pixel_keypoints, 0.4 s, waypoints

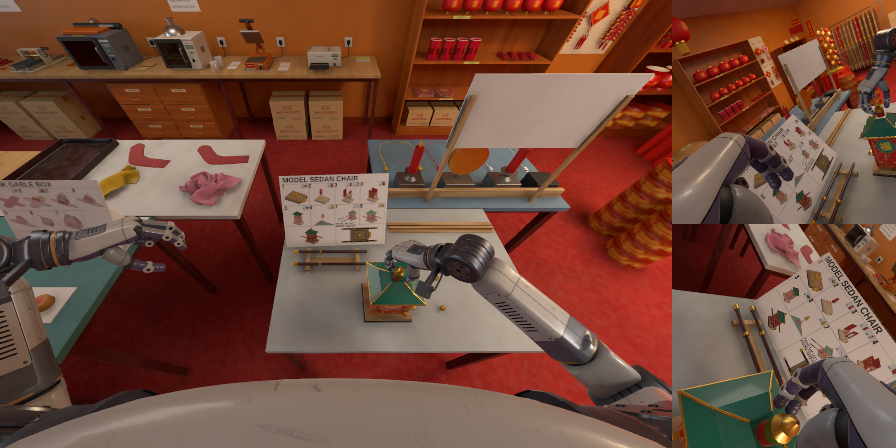R 177 135 625, 2 63 78, -66 -58 49, 38, tips 14 20 125, 23 73 126, 6 73 126, -10 40 61, -21 39 56. L -351 65 471, 47 47 75, -64 77 -7, 46, tips 15 -16 124, 24 -77 125, 6 -77 125, -10 -41 66, -22 -39 60. Base. Head 0 51. Camera 1613, 0 -63 -78

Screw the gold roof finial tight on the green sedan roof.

R573535499570568525554571474t501501500i500500500m500499500r500500503l500500502 L261506501322565500345524501t500500500i500499500m500500500l500500500 B500500500
